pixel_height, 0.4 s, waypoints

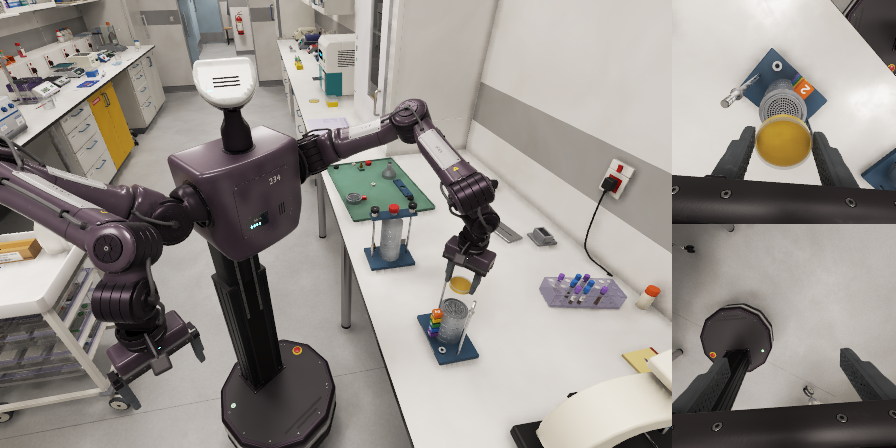R -307 587 340, 0 100 0, -69 0 -73, 110. L 318 660 637, 0 100 1, -74 -1 67, 56. Base. Camera 901, -1 59 81, 100 1 0

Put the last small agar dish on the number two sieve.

R168375314500500500500 L455298178499500500496 B500500500
